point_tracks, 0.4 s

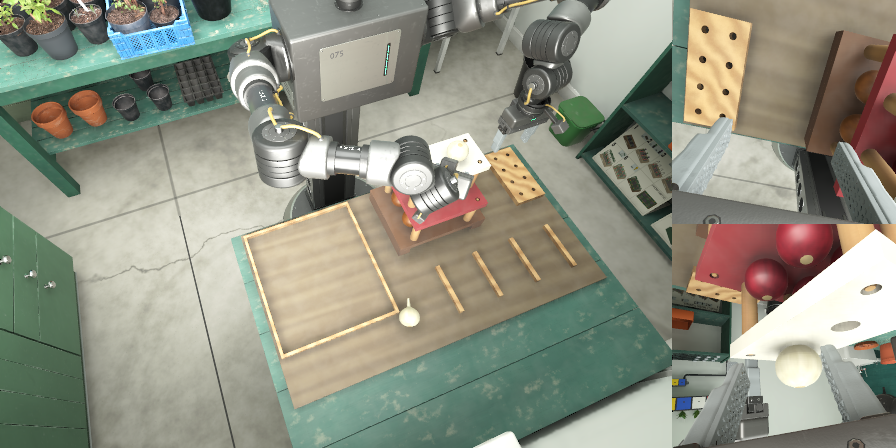R 266 -120 935, 40 -28 87, -89 -34 30, 58. L 455 -214 1049, 0 48 88, -93 32 -17, 80. Base. Camera 1068, 0 -48 -88
0: (440.7, 181.1, 0.830)
1: (466.2, 176.6, 0.923)
2: (433.6, 166.5, 0.946)
10: (528.9, 107.1, 0.944)
11: (493.1, 146.3, 1.040)
12: (525.9, 135.6, 1.058)
base: (0.000, 0.000, 0.000)

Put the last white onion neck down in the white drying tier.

0: (433.1, 202.9, 0.796)
1: (460.1, 201.5, 0.891)
2: (425.5, 194.6, 0.919)
10: (529.1, 107.2, 0.944)
11: (493.2, 146.4, 1.041)
12: (526.0, 135.6, 1.058)
